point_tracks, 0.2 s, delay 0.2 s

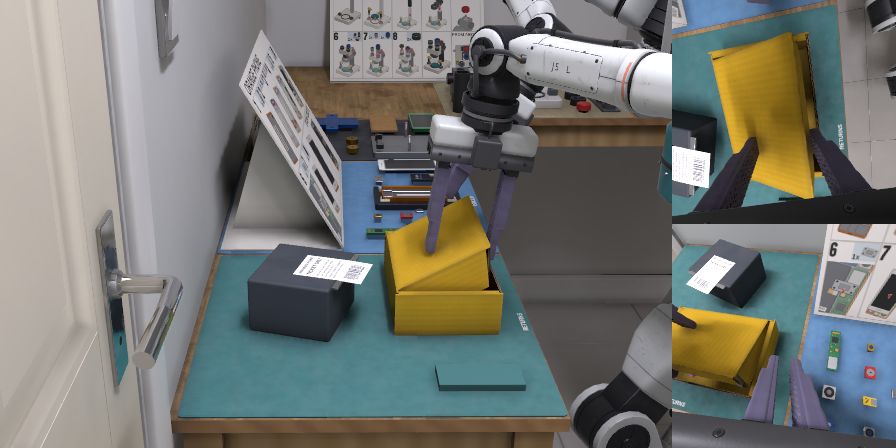R 166 -55 1304, -55 83 12, -12 -21 97, 15. L 164 28 1153, -14 91 39, 99 12 6, 67. Base. Camera 1355, 0 -92 -39
0: (492.3, 118.4, 1.290)
1: (449.0, 188.0, 1.287)
2: (443.4, 183.9, 1.321)
10: (477.5, 158.4, 1.106)
11: (491.7, 248.0, 1.155)
12: (426.9, 240.1, 1.150)
base: (0.000, 0.000, 0.000)

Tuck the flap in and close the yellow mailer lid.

0: (448.2, 94.4, 1.287)
1: (436.4, 175.7, 1.283)
2: (432.7, 174.2, 1.318)
10: (492.5, 171.9, 1.113)
11: (492.1, 262.0, 1.164)
12: (430.6, 246.1, 1.153)
